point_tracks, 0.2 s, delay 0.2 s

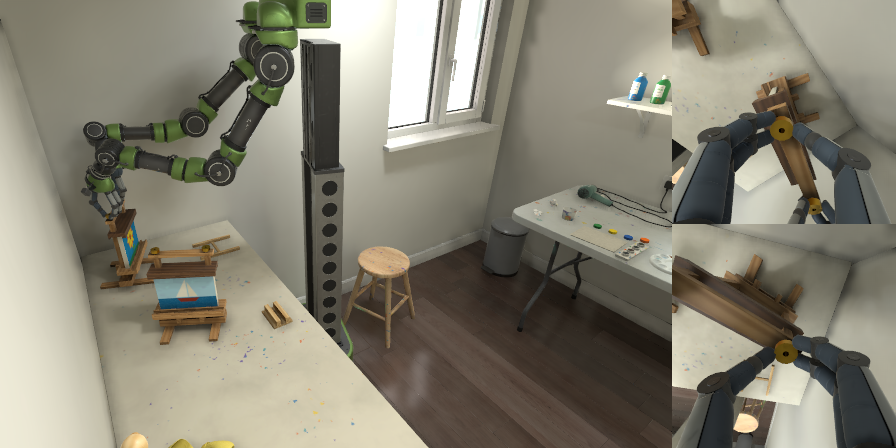R -820 -105 1556, -2 88 47, -77 -31 56, 18, tips 0 -18 145, 12 18 146, -12 17 146. L -791 -36 1430, -2 88 47, -98 -11 17, 17, tips 0 17 145, 12 -18 146, -12 -17 146. Base. Camera 955, 1 -88 -47
0: (110.7, 165.1, 1.500)
1: (120.6, 196.7, 1.546)
2: (115.9, 193.9, 1.567)
3: (0.000, -0.018, 0.145)
4: (0.012, 0.018, 0.146)
5: (-0.012, 0.017, 0.146)
10: (98.6, 180.5, 1.374)
11: (102.6, 212.1, 1.433)
12: (112.1, 213.2, 1.427)
13: (0.000, 0.017, 0.145)
14: (0.012, -0.018, 0.146)
15: (-0.012, -0.017, 0.146)
base: (0.000, 0.000, 0.000)

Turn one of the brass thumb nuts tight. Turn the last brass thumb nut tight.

0: (109.6, 165.2, 1.497)
1: (115.7, 196.5, 1.544)
2: (118.7, 194.2, 1.563)
3: (0.000, -0.011, 0.143)
4: (0.012, 0.012, 0.145)
5: (-0.012, 0.011, 0.144)
10: (99.7, 179.8, 1.377)
11: (108.5, 210.7, 1.441)
12: (108.3, 213.2, 1.424)
13: (0.000, 0.011, 0.143)
14: (0.012, -0.012, 0.144)
15: (-0.012, -0.011, 0.144)
